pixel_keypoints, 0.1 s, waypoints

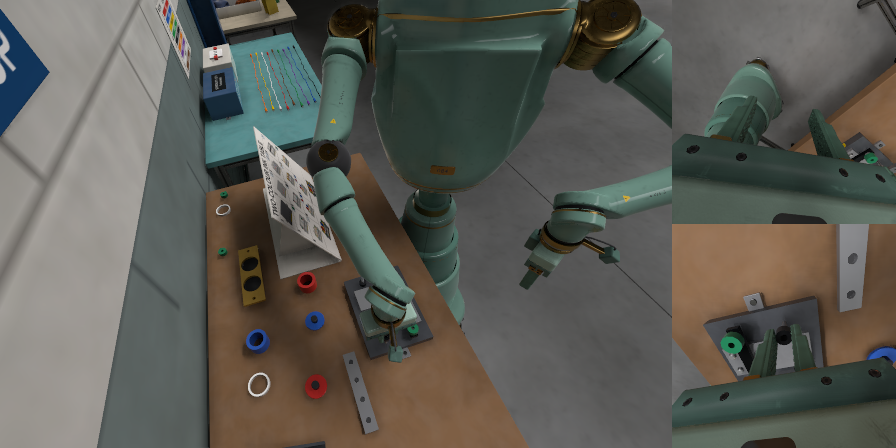R 119 264 743, 10 64 77, -96 27 -11, 19. L 455 112 722, 10 64 76, -72 57 -39, 66. Base. Camera 806, -10 -65 -76

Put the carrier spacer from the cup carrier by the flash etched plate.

R551635509553665507545668509 L718525501 B500500500
